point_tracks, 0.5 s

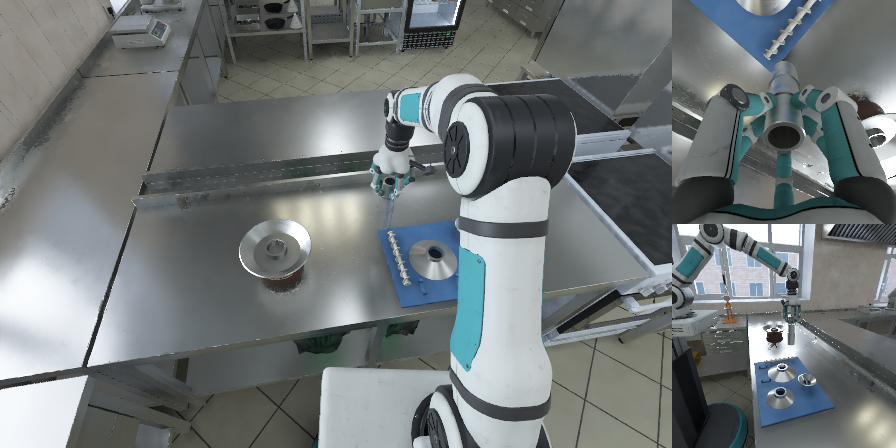R 151 -103 883, 0 62 78, -100 -2 2, 33, tips 0 -25 146, 24 -8 147, 14 20 146, -14 19 146, -24 -7 147. Base. Camera 1744, 0 -63 -78
0: (393.8, 153.3, 0.789)
1: (397.1, 187.1, 0.882)
2: (378.5, 186.7, 0.883)
3: (0.000, -0.025, 0.146)
4: (0.024, -0.008, 0.147)
5: (0.014, 0.020, 0.146)
6: (-0.014, 0.019, 0.146)
7: (-0.024, -0.007, 0.147)
base: (0.000, 0.000, 0.000)

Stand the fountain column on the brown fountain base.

0: (346.1, 156.5, 0.754)
1: (351.8, 191.3, 0.847)
2: (338.0, 191.0, 0.848)
3: (0.000, -0.011, 0.139)
4: (0.002, 0.001, 0.135)
5: (0.002, 0.002, 0.135)
6: (-0.001, 0.003, 0.135)
7: (-0.002, -0.002, 0.135)
